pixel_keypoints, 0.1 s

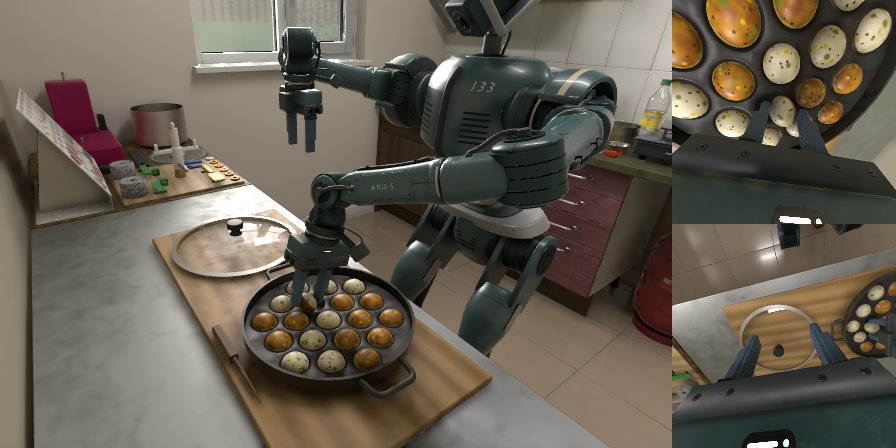R -80 -188 916, -2 89 45, 57 38 -73, 68. L -53 136 738, -23 92 30, -80 0 -60, 39. Base. Camera 508, 2 -89 -45

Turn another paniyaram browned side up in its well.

R463297501455371501474384500 L481525498456615503481609498 B500500500
